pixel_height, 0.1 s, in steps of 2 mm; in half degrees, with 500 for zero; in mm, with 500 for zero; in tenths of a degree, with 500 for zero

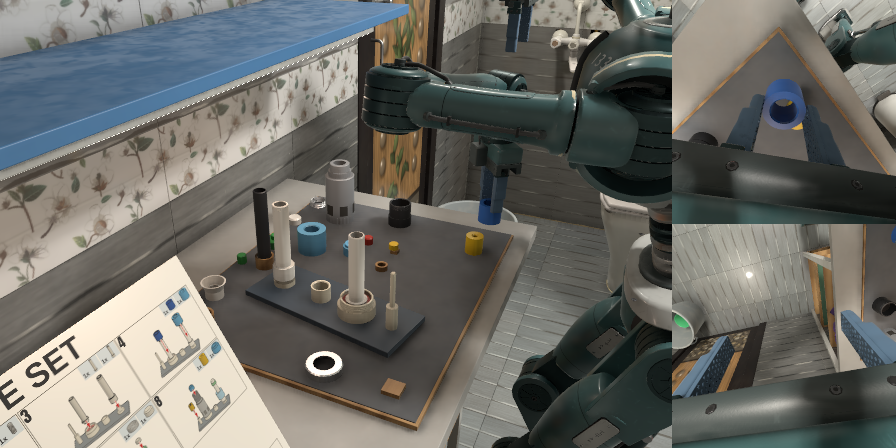R 372 236 1283, 0 100 0, -45 0 -89, 110. L 283 478 1021, 0 100 0, 17 0 -98, 40. Base. Camera 1427, -1 46 89, 100 1 0

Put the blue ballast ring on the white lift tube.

R517040595 L482188490500500500498 B500500500
